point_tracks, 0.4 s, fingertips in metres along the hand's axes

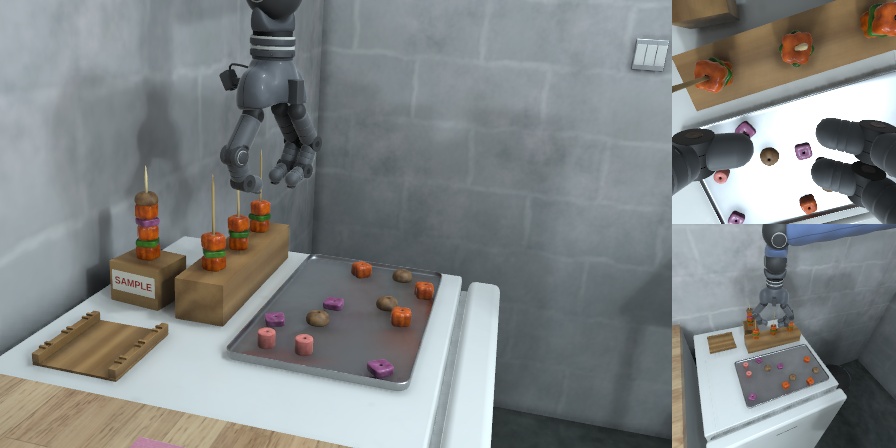R -93 -52 941, -5 95 31, 58 -23 78, 40, tips 0 -32 159, 15 30 160, -15 30 160. Base. Camera 419, 6 -95 -31
0: (270.6, 99.9, 0.903)
1: (254.6, 189.8, 0.918)
2: (282.5, 181.8, 0.965)
3 thumb: (0.000, -0.032, 0.159)
4 index: (0.015, 0.030, 0.160)
5 middle: (-0.015, 0.030, 0.160)
base: (0.000, 0.000, 0.000)

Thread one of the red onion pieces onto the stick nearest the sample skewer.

0: (274.7, 158.9, 0.864)
1: (257.1, 251.8, 0.877)
2: (286.3, 241.0, 0.924)
